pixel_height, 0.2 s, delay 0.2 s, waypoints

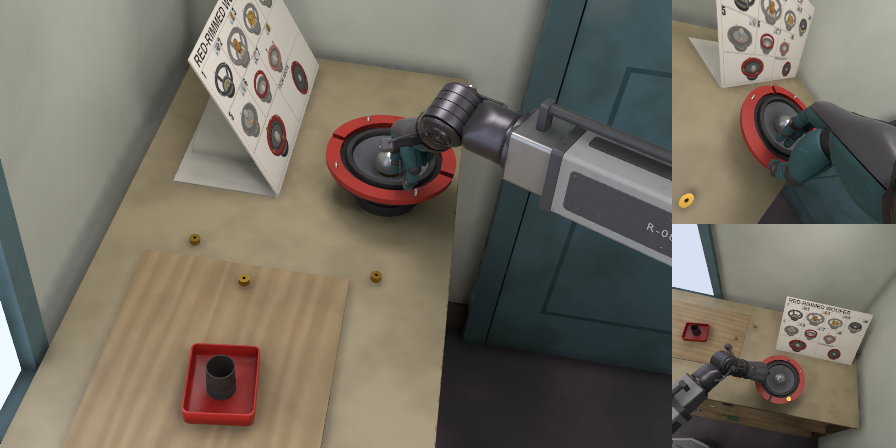R 170 913 1065, 2 100 1, -24 0 97, 27, tips 15 27 122, 24 68 123, 6 68 123, -9 32 79, -18 32 71. Base. Camera 1059, 5 70 72, 100 -7 0

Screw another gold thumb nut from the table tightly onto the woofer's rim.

R391197146498414501499t500500500r500499499l500500500 B500500500
